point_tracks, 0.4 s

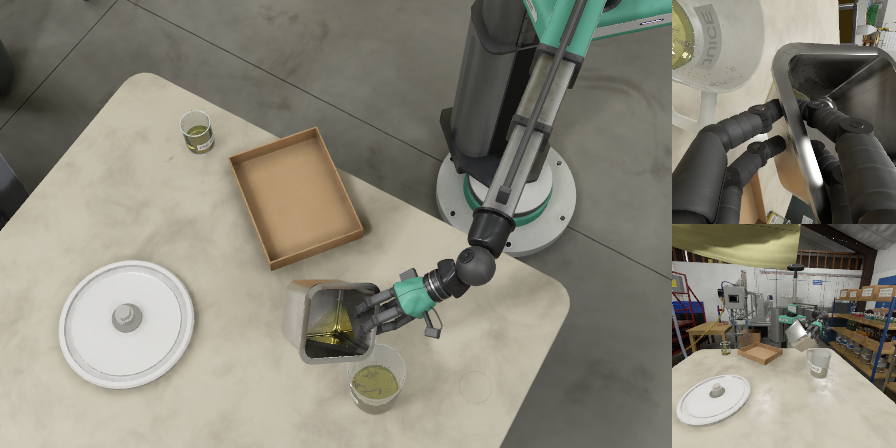R 56 191 1692, -82 46 35, -48 -22 -85, 0, tips 19 -4 145, 18 9 147, -18 9 146, -18 -6 145. Camera 2738, -1 -43 -90
0: (416.4, 295.0, 1.650)
1: (366.1, 322.7, 1.701)
2: (361.4, 321.4, 1.684)
3: (0.019, -0.004, 0.145)
4: (0.018, 0.009, 0.147)
5: (-0.018, 0.009, 0.146)
6: (-0.018, -0.006, 0.145)

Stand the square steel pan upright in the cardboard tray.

0: (411.9, 291.1, 1.659)
1: (364.5, 322.0, 1.711)
2: (359.2, 320.1, 1.695)
3: (0.019, 0.013, 0.136)
4: (0.018, -0.020, 0.129)
5: (-0.018, -0.018, 0.131)
6: (-0.018, 0.019, 0.131)
